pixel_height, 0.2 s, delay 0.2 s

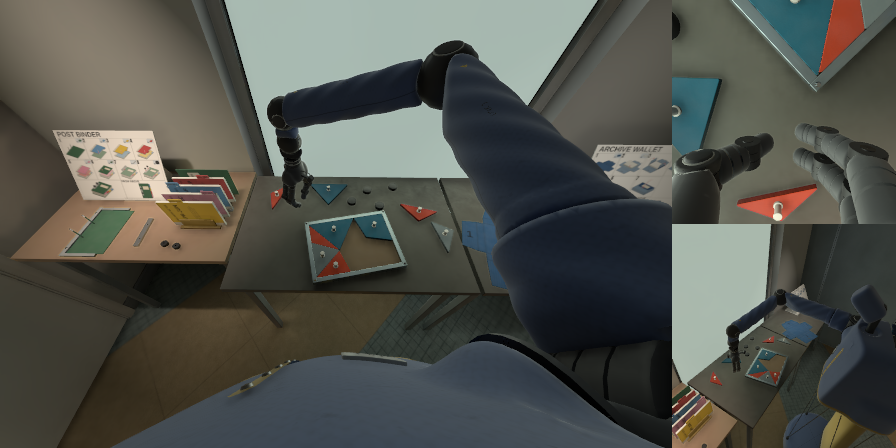R -153 682 649, 0 100 -2, -60 -2 -80, 22, tips 0 -23 176, 15 22 178, -15 22 178. Base. Camera 771, 0 80 60, 100 0 0

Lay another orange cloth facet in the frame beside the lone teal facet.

R280186088502512500500t500500500i500500500m500500500 B500500500
